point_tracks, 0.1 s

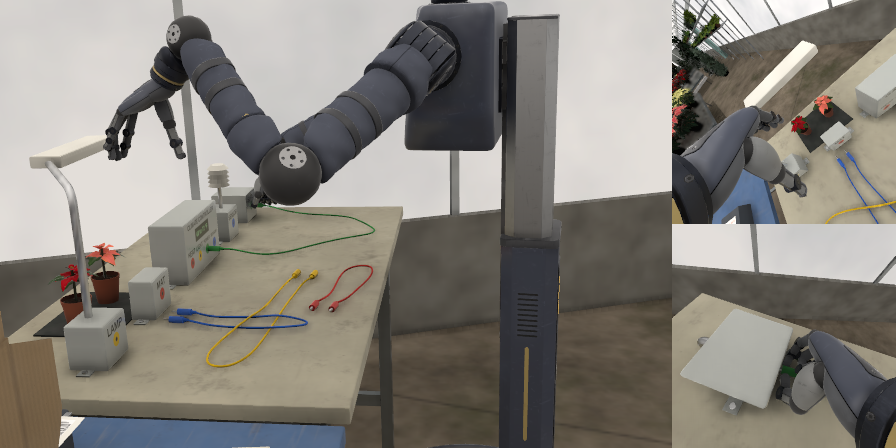R -234 -43 2233, -41 89 19, 16 -13 98, 4, tips 14 33 105, 19 59 108, 6 45 63, -10 43 56, -22 42 51. L -330 -127 1395, 5 96 27, 96 4 -29, 96, tips 15 12 123, 21 -106 124, 4 -106 125, -13 -107 122, -28 -104 102. Base. Camera 571, -4 -96 -27
0: (269.3, 169.7, 2.211)
1: (251.6, 208.4, 2.221)
2: (253.8, 207.5, 2.245)
3: (0.014, 0.033, 0.105)
4: (0.019, 0.059, 0.108)
5: (0.006, 0.045, 0.063)
6: (-0.010, 0.043, 0.056)
7: (-0.022, 0.042, 0.051)
10: (141.7, 83.0, 1.363)
11: (178.6, 151.6, 1.378)
12: (120.5, 151.0, 1.412)
13: (0.015, 0.012, 0.123)
14: (0.021, -0.106, 0.124)
15: (0.004, -0.106, 0.125)
16: (-0.013, -0.107, 0.122)
17: (-0.028, -0.104, 0.102)
base: (0.000, 0.000, 0.000)

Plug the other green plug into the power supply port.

0: (270.3, 169.4, 2.211)
1: (253.9, 209.0, 2.217)
2: (256.8, 207.8, 2.248)
3: (0.016, 0.026, 0.107)
4: (0.018, 0.066, 0.108)
5: (0.006, 0.044, 0.068)
6: (-0.010, 0.041, 0.060)
7: (-0.021, 0.040, 0.053)
10: (141.4, 82.9, 1.364)
11: (178.3, 151.4, 1.379)
12: (120.2, 150.9, 1.413)
base: (0.000, 0.000, 0.001)
